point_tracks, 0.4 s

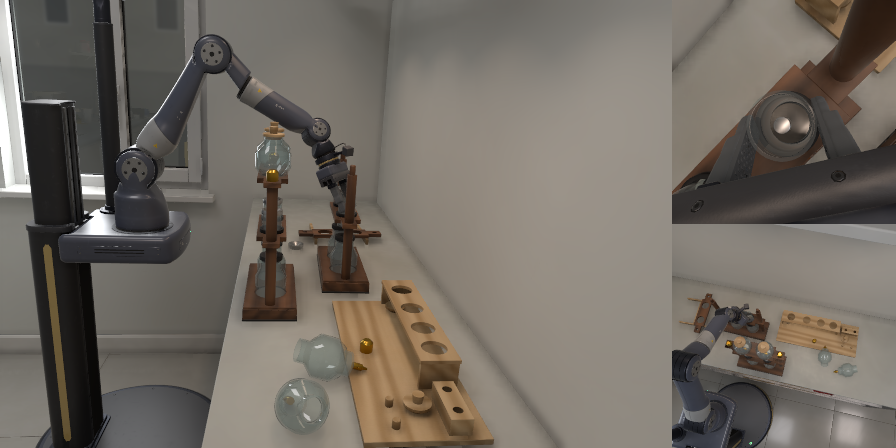R 32 -52 1447, 40 92 4, -43 22 -87, 49. Base. Camera 1399, 5 -96 -28
0: (329.5, 165.5, 1.442)
1: (351.3, 202.4, 1.477)
2: (341.2, 207.1, 1.417)
base: (0.000, 0.000, 0.000)

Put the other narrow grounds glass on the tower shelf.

0: (329.3, 165.9, 1.443)
1: (352.0, 202.5, 1.485)
2: (339.5, 208.2, 1.410)
